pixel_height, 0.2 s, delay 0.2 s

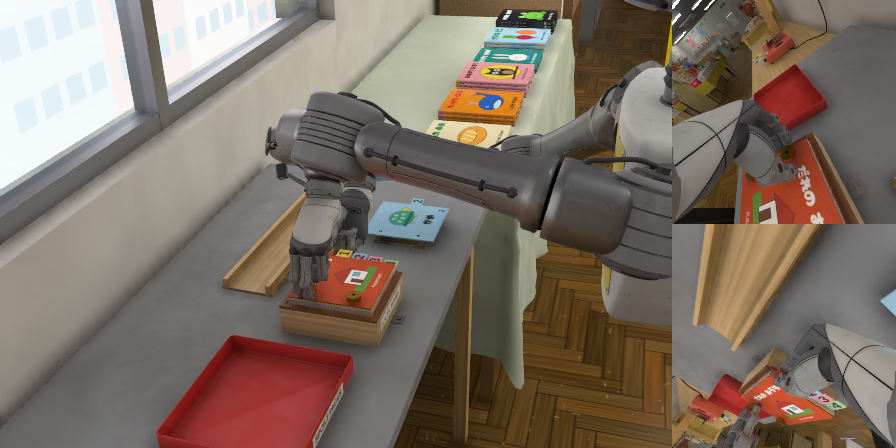R -52 747 1299, -33 4 -94, 2 100 4, 0, tips 18 46 133, 18 58 135, 7 49 68, -11 47 60. L -84 727 1149, 0 100 1, 25 -1 97, 33, tips 14 -26 134, 26 -75 135, 6 -75 135, -11 -43 71. Base. Camera 816, -3 47 88, 100 5 0

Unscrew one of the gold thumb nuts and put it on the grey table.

R329248069500500500500t503534481i508464477m500500500r500500500 L308282091499614500501t500500500r500500500 B500500500
